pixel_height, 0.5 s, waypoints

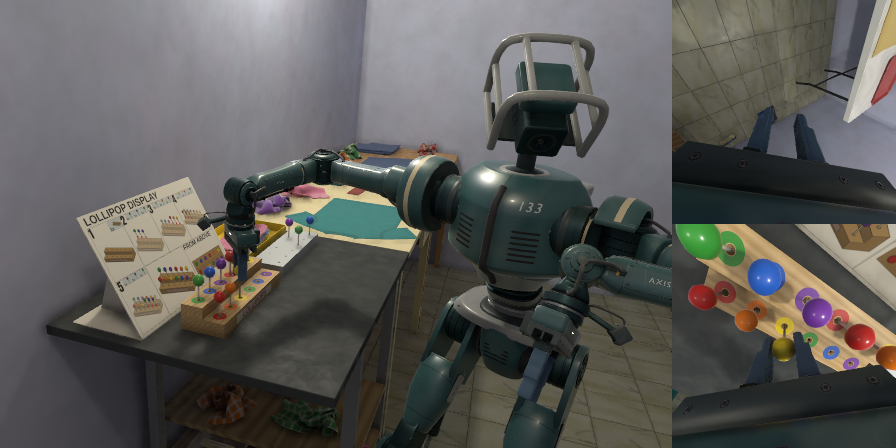R -201 555 1192, 0 100 0, -46 0 89, 25. L 322 478 668, -38 82 -42, -54 -57 -61, 28. Base. Camera 659, 2 33 94, 100 -7 0

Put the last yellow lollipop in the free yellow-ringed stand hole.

R239277092500500500495 L528390182501500500500 B500500500
